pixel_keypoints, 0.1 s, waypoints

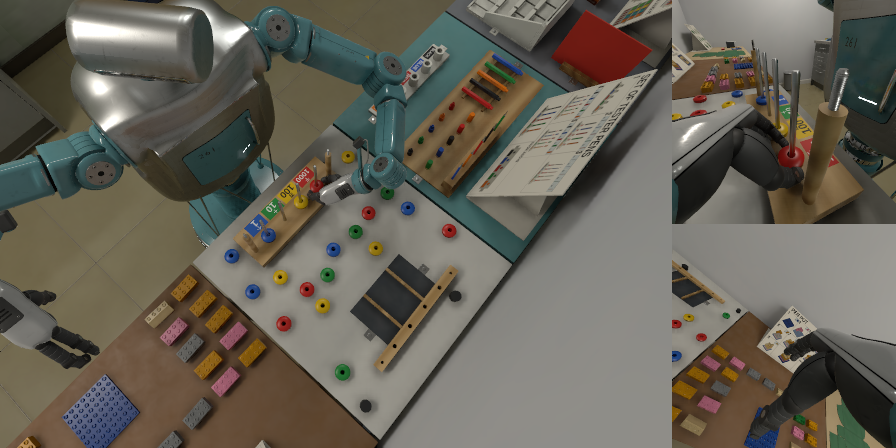R -420 158 644, -1 30 95, 68 70 -22, 96, tips 15 -12 123, 21 106 124, 4 106 125. L -49 -100 1101, -47 -19 86, 69 -69 23, 22, tips 15 -21 124, 15 -71 125, 7 -44 67. Base. Camera 1882, 1 -31 -95

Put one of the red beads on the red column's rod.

R177638500215607500254690500 L503453497488435498475453496t500503500i500496500m500500502 B500500500
